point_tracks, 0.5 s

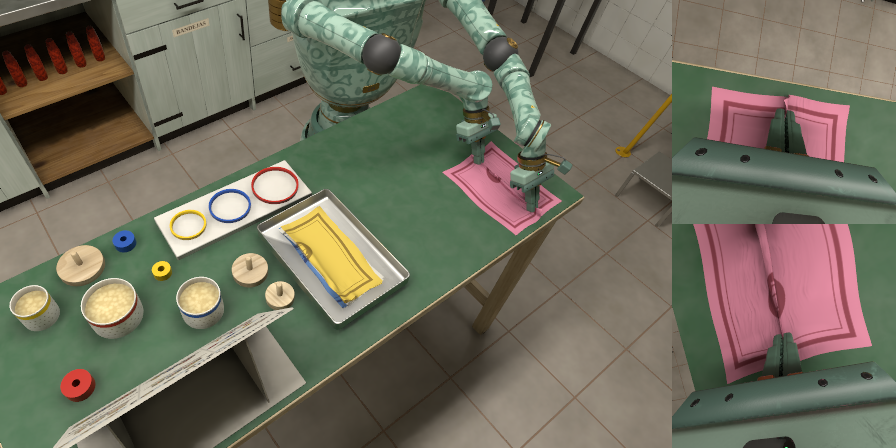R 405 -184 1482, 19 83 52, -82 42 -38, 2. L 519 -47 1382, 19 84 51, -83 42 -37, 2. Base. Camera 1905, 5 -60 -80
0: (475.6, 118.4, 1.420)
1: (480.7, 156.6, 1.486)
2: (475.1, 159.5, 1.478)
10: (531.2, 164.6, 1.321)
11: (528.4, 206.9, 1.378)
12: (534.2, 203.6, 1.386)
base: (0.000, 0.000, 0.000)

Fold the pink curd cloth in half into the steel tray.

0: (477.6, 113.0, 1.404)
1: (482.1, 152.0, 1.471)
2: (477.0, 154.7, 1.463)
10: (534.3, 159.2, 1.304)
11: (531.8, 202.0, 1.362)
12: (537.0, 198.8, 1.370)
